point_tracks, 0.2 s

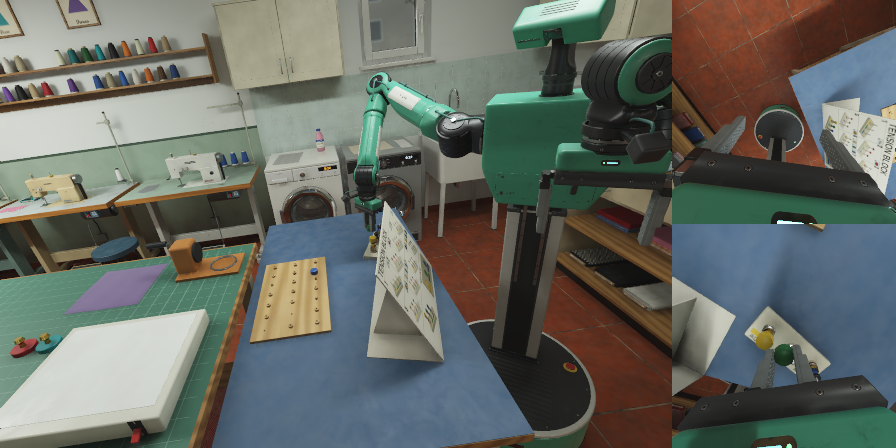R 133 11 1259, 12 89 44, -56 -30 77, 26. L 371 7 469, 13 89 44, -86 -12 50, 110. Base. Camera 1511, -12 -89 -44
0: (366.6, 197.5, 1.207)
1: (372.7, 227.7, 1.241)
2: (365.2, 224.1, 1.277)
10: (609.6, 146.2, 0.416)
11: (537.0, 222.7, 0.501)
12: (649.2, 234.4, 0.436)
base: (0.000, 0.000, 0.000)

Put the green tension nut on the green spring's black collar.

0: (372.2, 196.2, 1.230)
1: (376.1, 224.8, 1.275)
2: (372.6, 223.4, 1.290)
10: (609.6, 146.4, 0.416)
11: (537.0, 222.8, 0.501)
12: (649.3, 234.6, 0.436)
